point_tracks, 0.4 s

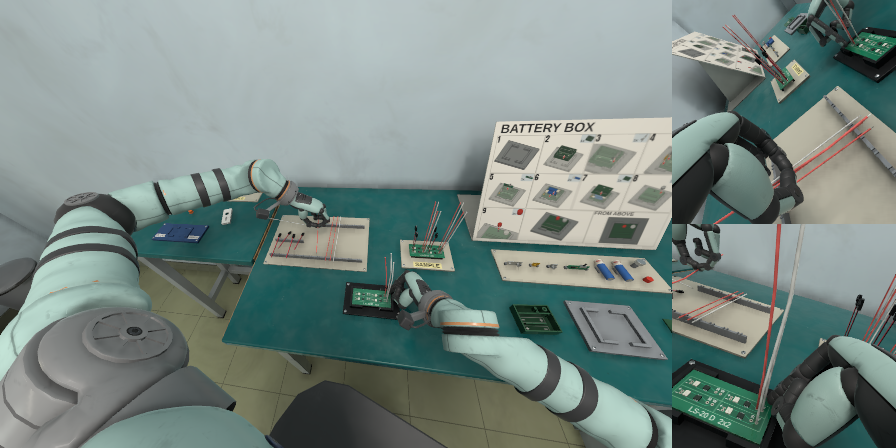R 129 159 523, -45 45 77, 20 -79 58, 0, tips 18 37 68, 14 42 105, 5 37 63. L -49 8 626, 18 69 70, -98 11 15, 0, tips 15 -34 91, 16 -44 92, 5 -36 56. Base. Head 29 39. Camera 532, -9 -66 -75
0: (429.9, 277.2, 0.430)
1: (389.9, 295.2, 0.517)
2: (390.4, 286.9, 0.529)
3: (0.018, 0.037, 0.068)
4: (0.014, 0.042, 0.105)
5: (0.005, 0.037, 0.063)
10: (305.8, 191.9, 0.542)
11: (314.1, 226.2, 0.627)
12: (321.1, 225.4, 0.624)
13: (0.015, -0.034, 0.091)
14: (0.016, -0.044, 0.092)
15: (0.005, -0.036, 0.056)
base: (0.000, 0.000, 0.000)
head: (0.498, 0.681)

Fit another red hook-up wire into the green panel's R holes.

0: (429.5, 277.1, 0.432)
1: (389.8, 295.0, 0.519)
2: (390.4, 286.8, 0.531)
3: (0.018, 0.038, 0.068)
4: (0.012, 0.052, 0.106)
10: (297.1, 206.0, 0.482)
11: (319.7, 230.6, 0.580)
12: (326.4, 230.6, 0.570)
13: (0.015, -0.037, 0.089)
14: (0.017, -0.040, 0.090)
15: (0.005, -0.037, 0.054)
